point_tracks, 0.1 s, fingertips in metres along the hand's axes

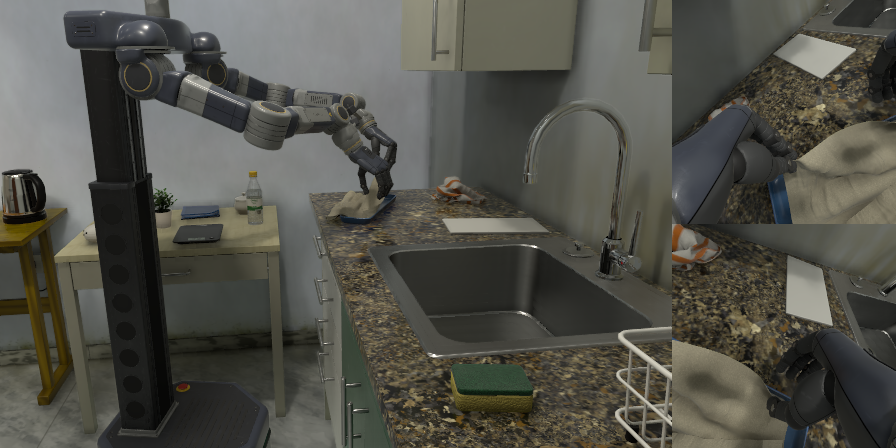R 110 -94 1577, 2 88 48, 94 14 -30, 31, tips 15 24 124, 21 69 125, 4 69 125, -13 69 121, -28 72 109. L 144 -170 1727, -6 100 4, -95 -7 32, 0, tips 15 -41 126, 22 -51 126, 8 -50 127, -13 -47 122, -28 -49 110. Base. Camera 1334, -1 -96 -27
0: (374.0, 150.7, 1.520)
1: (365.0, 189.1, 1.585)
2: (382.1, 191.3, 1.570)
3 thumb: (0.015, 0.024, 0.124)
4 index: (0.021, 0.069, 0.125)
5 middle: (0.004, 0.069, 0.125)
6 ring: (-0.013, 0.069, 0.121)
7 little: (-0.028, 0.072, 0.109)
10: (383.5, 130.1, 1.722)
11: (377.9, 168.5, 1.730)
12: (384.1, 168.8, 1.724)
13 thumb: (0.015, -0.041, 0.126)
14 index: (0.022, -0.051, 0.126)
15 middle: (0.008, -0.050, 0.127)
16 ring: (-0.013, -0.047, 0.122)
17 little: (-0.028, -0.049, 0.110)
base: (0.000, 0.000, 0.000)

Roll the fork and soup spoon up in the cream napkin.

0: (372.1, 150.9, 1.521)
1: (364.6, 189.8, 1.585)
2: (381.3, 191.5, 1.569)
3 thumb: (0.015, 0.025, 0.124)
4 index: (0.021, 0.068, 0.125)
5 middle: (0.004, 0.068, 0.125)
6 ring: (-0.013, 0.068, 0.121)
7 little: (-0.028, 0.070, 0.109)
10: (383.5, 130.1, 1.722)
11: (377.9, 168.6, 1.730)
12: (384.1, 168.8, 1.724)
13 thumb: (0.019, -0.081, 0.106)
14 index: (0.019, -0.029, 0.115)
15 middle: (0.005, -0.037, 0.120)
